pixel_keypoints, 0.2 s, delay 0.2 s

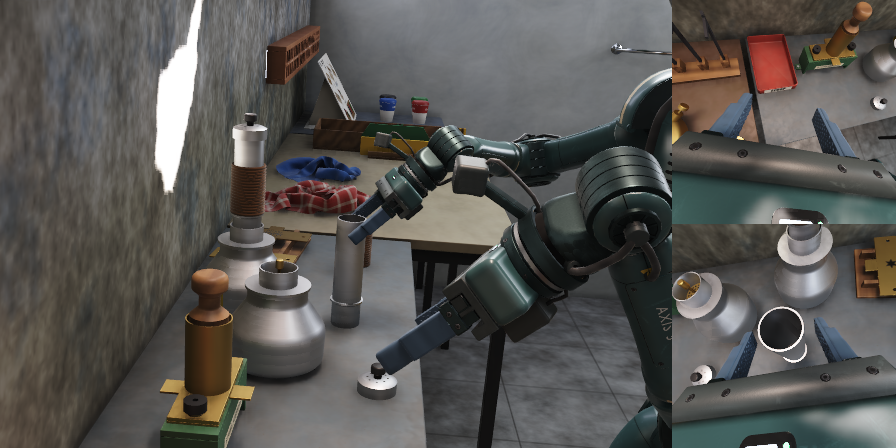R 31 8 1409, -76 64 12, -9 -28 96, 74. L 66 96 705, -68 54 49, 44 -22 87, 78. Base. Camera 1393, 6 -96 -28

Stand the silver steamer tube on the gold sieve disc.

R565447501512527501507503501 B500500500
